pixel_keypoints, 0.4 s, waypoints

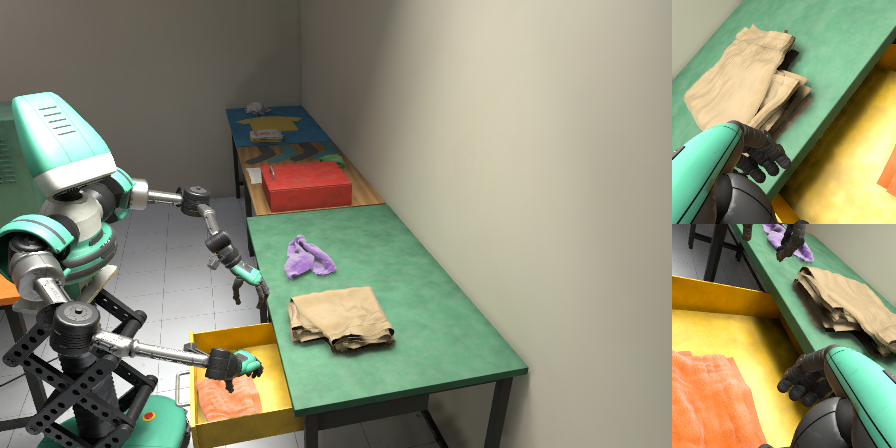R -268 429 1446, -11 79 60, 44 -50 74, 52, tips 15 13 124, 21 80 125, 4 80 125, -13 81 122, -28 83 109. L -278 250 1673, -9 91 40, -99 -13 8, 52, tips 15 -14 124, 21 -80 126, 4 -81 126, -13 -81 122, -28 -83 110. Base. Camera 1841, 1 -90 -43

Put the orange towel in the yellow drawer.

R402689500394747498411715502t500500500i500500500m500501500r500501500l500500500 L412639480402686479420691480t500500500i500500500m500500500r500500500l500500500 B500500500
